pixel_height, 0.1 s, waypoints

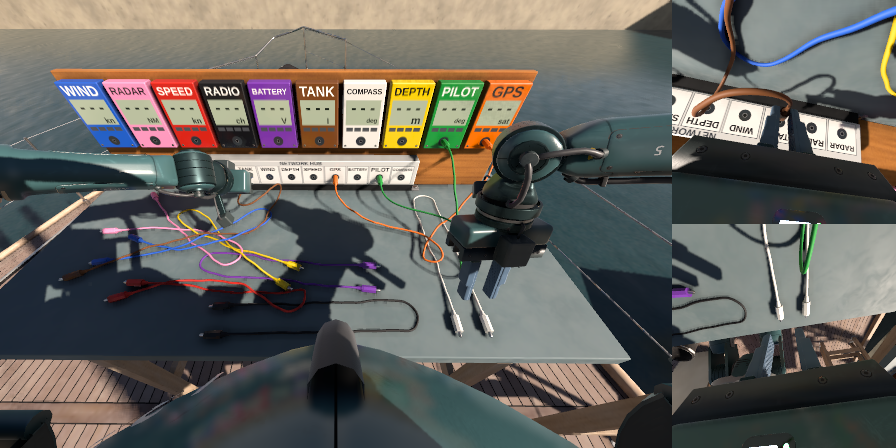R 219 341 190, 2 95 -30, 100 0 6, 31. L -242 385 502, 0 70 71, -100 0 1, 13. Base. Head 0 46. Camera 441, 0 72 70, 100 0 0

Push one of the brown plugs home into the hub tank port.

R474300082493513499500 L241187056500499500487 B500500500 E497498
